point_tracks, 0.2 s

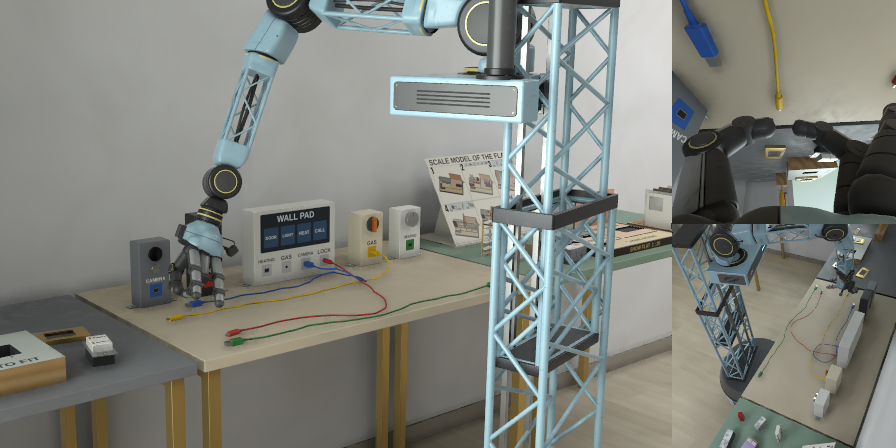R -356 163 2130, -32 94 -12, 57 9 -81, 20, tips 0 -23 158, 30 125 157, 0 21 160, -30 125 157. Base. Camera 638, 1 -98 -20
0: (198.1, 244.7, 2.144)
1: (176.6, 292.5, 2.146)
2: (184.2, 295.1, 2.113)
3: (0.000, -0.023, 0.158)
4: (0.030, 0.125, 0.157)
5: (0.000, 0.021, 0.160)
6: (-0.030, 0.125, 0.157)
base: (0.000, 0.000, 0.000)

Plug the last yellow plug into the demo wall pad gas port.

0: (194.1, 249.0, 2.141)
1: (172.5, 297.1, 2.139)
2: (180.9, 299.7, 2.108)
